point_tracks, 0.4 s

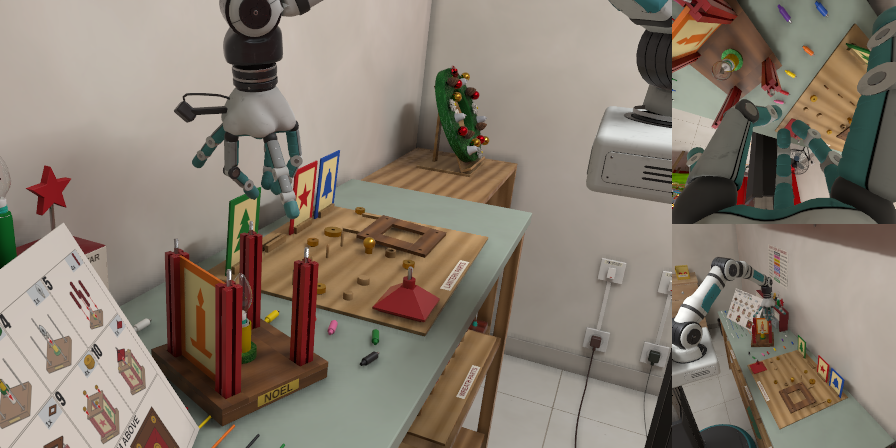R -106 -56 938, 1 87 49, 73 -34 59, 20, tips 0 -18 147, 112 -37 129, 11 15 147, -11 14 147, -112 -36 130. Base. Camera 526, 6 -94 -34
0: (256.3, 105.3, 0.879)
1: (251.1, 188.8, 0.926)
2: (273.0, 180.5, 0.950)
3: (0.000, -0.018, 0.147)
4: (0.112, -0.037, 0.129)
5: (0.011, 0.015, 0.147)
6: (-0.011, 0.014, 0.147)
7: (-0.112, -0.036, 0.130)
base: (0.000, 0.000, 0.000)

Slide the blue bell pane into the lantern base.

0: (259.2, 103.5, 0.892)
1: (254.1, 186.3, 0.937)
2: (275.0, 177.8, 0.962)
7: (-0.114, -0.036, 0.128)
